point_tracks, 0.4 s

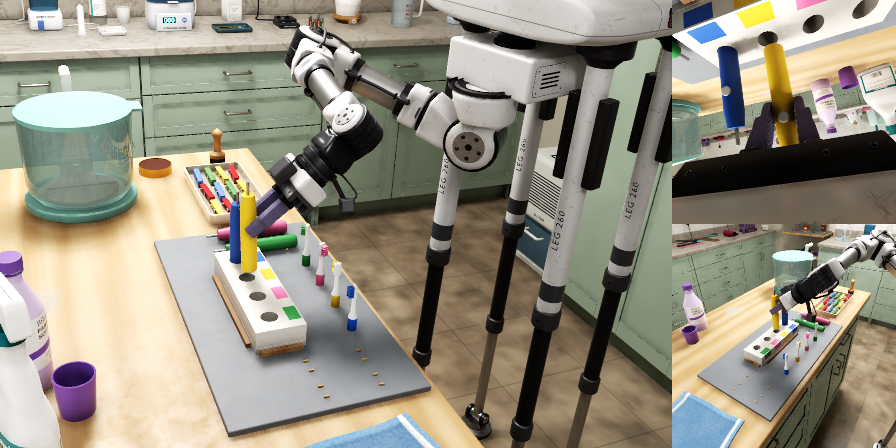R -133 0 1178, -75 66 5, 33 44 -83, 25. Camera 692, 6 -89 -45
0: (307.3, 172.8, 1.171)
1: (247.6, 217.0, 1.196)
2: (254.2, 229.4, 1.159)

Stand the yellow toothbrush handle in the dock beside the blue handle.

0: (306.3, 174.0, 1.177)
1: (247.9, 220.4, 1.191)
2: (250.9, 226.1, 1.174)
